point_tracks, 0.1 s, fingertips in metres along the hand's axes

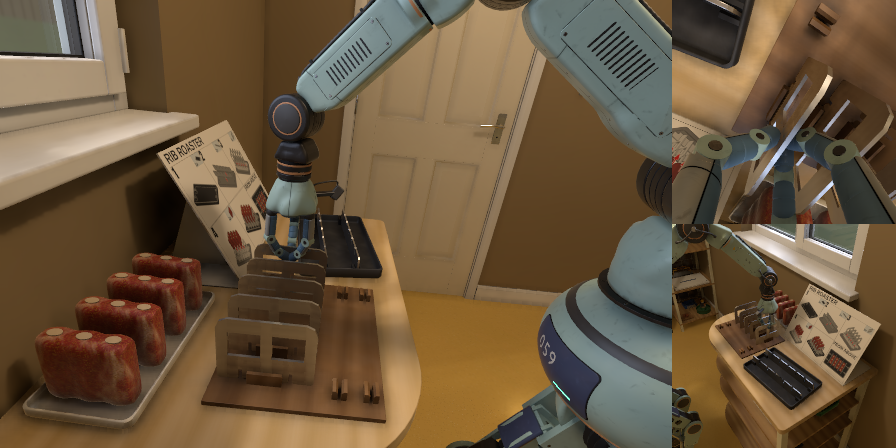R -87 55 684, -10 91 40, -3 40 -92, 1, tips 0 -12 146, 5 3 146, -7 4 146. Base. Camera 435, 10 -91 -40
0: (292.2, 192.3, 0.636)
1: (289.8, 249.6, 0.694)
2: (288.2, 254.9, 0.674)
3 thumb: (0.000, -0.012, 0.146)
4 index: (0.005, 0.003, 0.146)
5 middle: (-0.007, 0.004, 0.146)
base: (0.000, 0.000, 0.000)

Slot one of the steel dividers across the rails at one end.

0: (292.1, 192.1, 0.636)
1: (291.0, 245.4, 0.709)
2: (286.7, 259.0, 0.659)
3 thumb: (0.000, 0.017, 0.127)
4 index: (-0.026, -0.015, 0.115)
5 middle: (0.026, -0.015, 0.115)
